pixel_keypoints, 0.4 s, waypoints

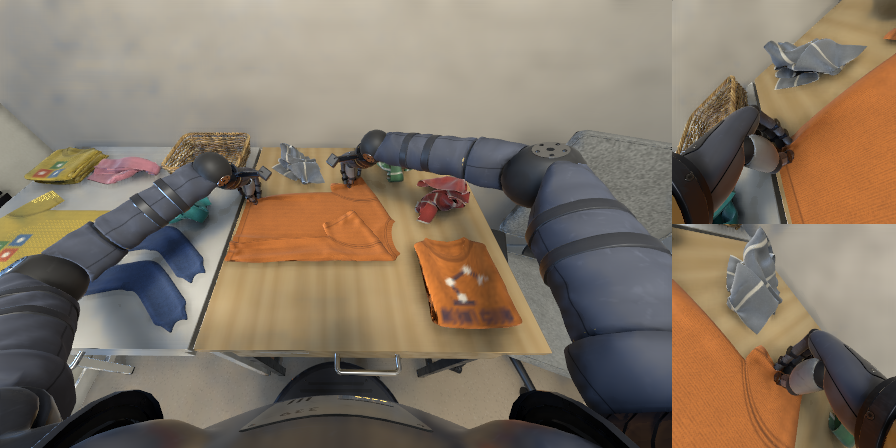R 39 -136 755, 0 61 79, -37 -74 56, 0, tips 15 37 125, 22 52 126, 4 52 125, -12 58 121, -28 57 109. L -244 -79 711, 1 61 79, -1 79 -61, 7, tips 14 -35 124, 21 -57 126, 4 -57 125, -12 -54 122, -28 -56 109. Base. Head 0 52. Camera 1327, 0 -62 -79

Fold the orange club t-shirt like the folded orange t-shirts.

R513392505512441503510436503t503523491i498487495m500492497r500489500l501492500 L407416506419466509421460501t501493500i500508500m500508500r500506500l500507500 B500500500 E499500
